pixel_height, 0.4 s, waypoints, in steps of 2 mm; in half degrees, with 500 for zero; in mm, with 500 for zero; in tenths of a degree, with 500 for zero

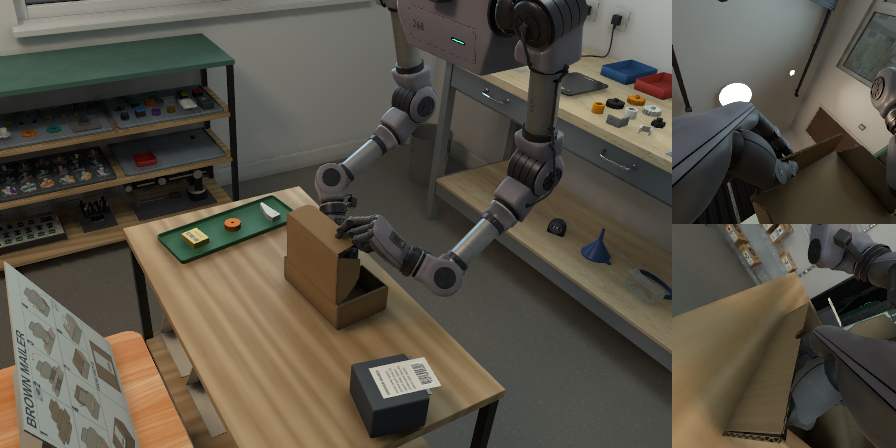R 39 943 1234, -26 94 -23, 55 -5 -83, 44, tips 15 18 124, 23 76 126, 5 77 126, -11 40 66, -27 38 59. L 49 758 1122, -91 31 27, 27 95 -18, 1, tips 18 -38 123, 21 -56 127, 5 -52 125, -12 -43 56, -28 -41 50. Base. Camera 1742, 2 54 84, 100 -4 0

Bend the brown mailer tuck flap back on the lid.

R334275395501500500508t503495500i501508501r500500500 L346235498526508480524t498512501i501484499m500487501r500502506l501503505 B500500500
